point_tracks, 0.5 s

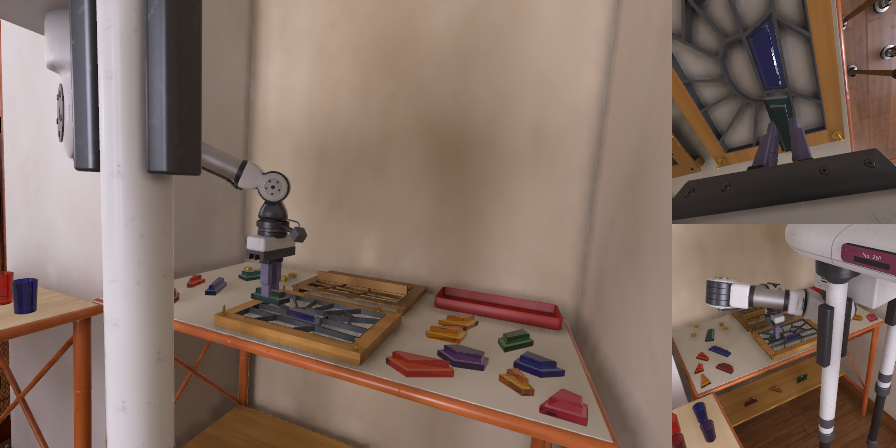R -143 144 815, -6 99 10, -49 6 -87, 16. Base. Camera 297, 6 -99 -10
0: (271.5, 234.4, 0.804)
1: (274.4, 287.3, 0.831)
2: (263.9, 290.8, 0.800)
base: (0.000, 0.000, 0.000)

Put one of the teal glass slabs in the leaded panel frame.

0: (272.0, 242.0, 0.806)
1: (272.5, 295.2, 0.827)
2: (266.6, 297.3, 0.810)
